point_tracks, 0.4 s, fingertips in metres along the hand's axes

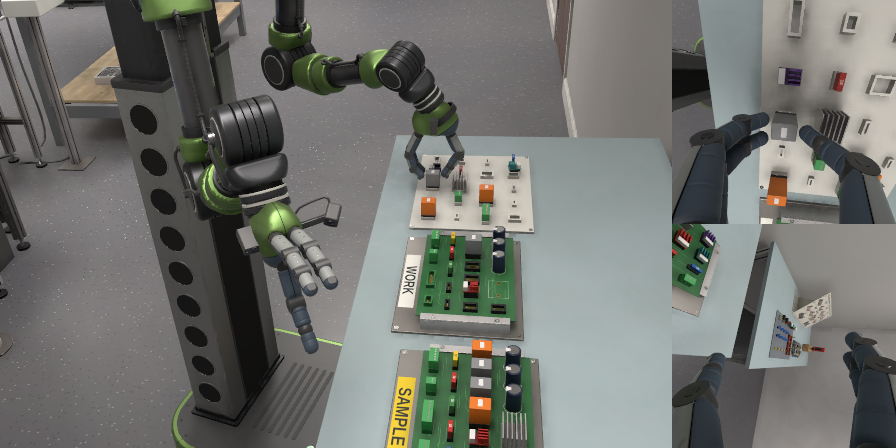R -26 100 824, 40 77 -49, 9 -57 -82, 126, tips 0 -75 146, 12 74 147, -12 74 147. L 201 -111 1509, 4 83 55, 98 7 -17, 33, tips 0 25 145, 12 -24 147, -12 -24 146. Base. Camera 787, -8 -84 -54
0: (274.6, 229.0, 0.883)
1: (308.4, 340.0, 0.883)
2: (316.8, 279.1, 0.764)
3 thumb: (0.000, -0.075, 0.146)
4 index: (0.012, 0.074, 0.147)
5 middle: (-0.012, 0.074, 0.147)
10: (434.3, 116.2, 1.443)
11: (444.8, 169.9, 1.504)
12: (419.3, 168.4, 1.514)
13 thumb: (0.000, 0.025, 0.145)
14 index: (0.012, -0.024, 0.147)
15 middle: (-0.012, -0.024, 0.146)
base: (0.000, 0.000, 0.000)

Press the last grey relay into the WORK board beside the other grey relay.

0: (274.7, 229.1, 0.883)
1: (308.5, 340.1, 0.883)
2: (316.9, 279.2, 0.764)
10: (434.5, 116.7, 1.444)
11: (443.1, 170.2, 1.506)
12: (421.4, 169.0, 1.514)
13 thumb: (0.000, 0.021, 0.145)
14 index: (0.012, -0.019, 0.147)
15 middle: (-0.012, -0.020, 0.146)
